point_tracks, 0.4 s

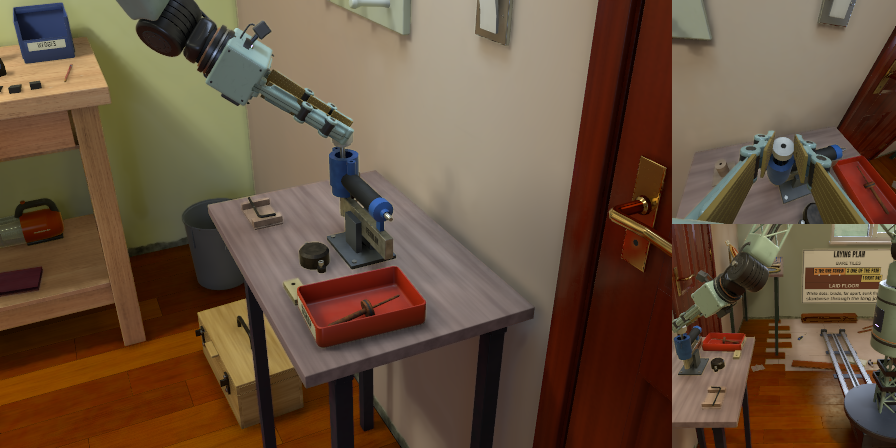R 3 -177 1250, 84 48 26, 0 49 -87, 36. Base. Camera 672, -3 -87 -48
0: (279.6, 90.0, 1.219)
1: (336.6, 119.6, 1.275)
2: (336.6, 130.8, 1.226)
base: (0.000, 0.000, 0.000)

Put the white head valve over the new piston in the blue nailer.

0: (280.5, 94.2, 1.223)
1: (336.9, 124.8, 1.277)
2: (336.9, 134.9, 1.233)
